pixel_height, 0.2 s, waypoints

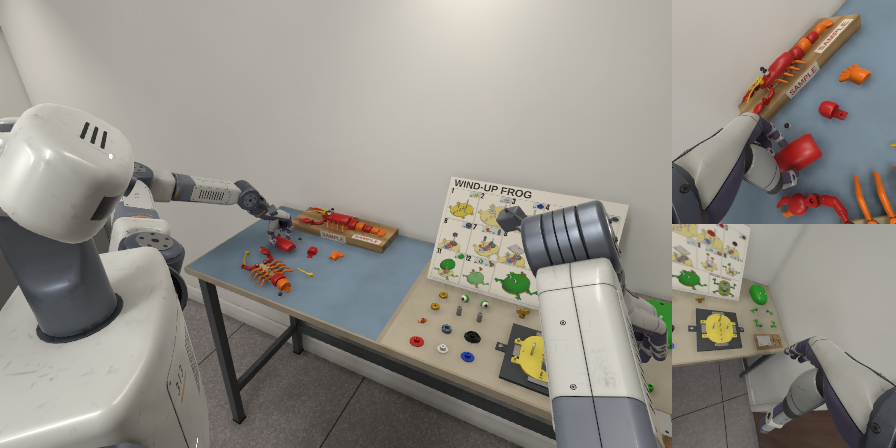R 314 396 364, 0 100 0, 96 0 29, 96, tips 15 -12 123, 21 106 124, 4 106 125, -13 107 122, -28 104 102. L -203 652 1107, -1 100 0, -68 0 -73, 23, tips 15 -20 124, 15 -71 125, 6 -44 68, -9 -40 60, -21 -39 55. Base. Camera 685, -2 48 88, 100 3 0

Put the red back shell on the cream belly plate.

R587351289 L277240049500499499486t501491499i501508498m500499495r499498497l500499498 B500500500
